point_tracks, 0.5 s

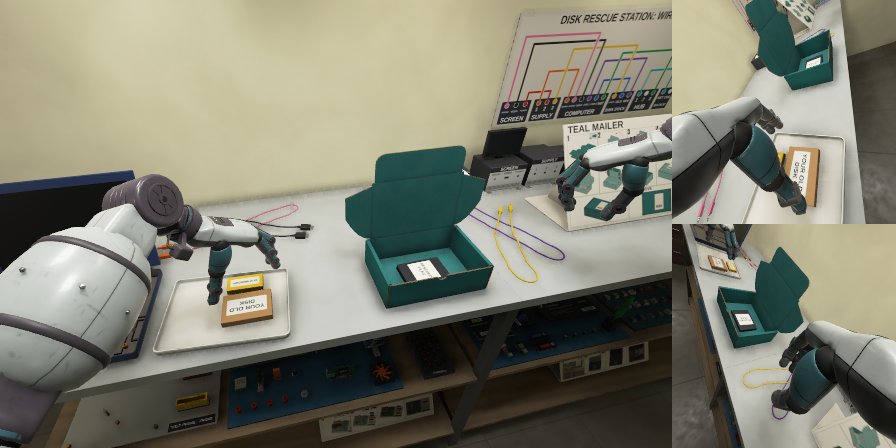R 526 -36 681, 2 81 59, -80 -34 50, 44, tips 21 26 153, 30 90 154, 6 90 154. L -188 111 677, 2 81 58, -70 43 -57, 119, tips 21 14 152, 30 -130 153, 6 -130 154. Base. Camera 586, -2 -81 -58
0: (616.0, 151.4, 0.611)
1: (606.7, 210.4, 0.666)
2: (570.4, 200.8, 0.697)
3: (0.021, 0.026, 0.153)
4: (0.030, 0.090, 0.154)
5: (0.006, 0.090, 0.154)
10: (232.2, 230.1, 0.608)
11: (213.5, 295.3, 0.638)
12: (271.4, 260.0, 0.717)
13: (0.021, 0.014, 0.152)
14: (0.030, -0.130, 0.153)
15: (0.006, -0.130, 0.154)
base: (0.000, 0.000, 0.000)

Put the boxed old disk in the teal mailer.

0: (616.0, 151.5, 0.611)
1: (606.7, 210.4, 0.666)
2: (570.6, 200.9, 0.698)
5: (0.006, 0.090, 0.155)
10: (228.5, 231.3, 0.608)
11: (210.1, 296.6, 0.637)
12: (267.8, 260.9, 0.718)
13: (0.021, 0.012, 0.153)
14: (0.030, -0.129, 0.154)
15: (0.006, -0.128, 0.155)
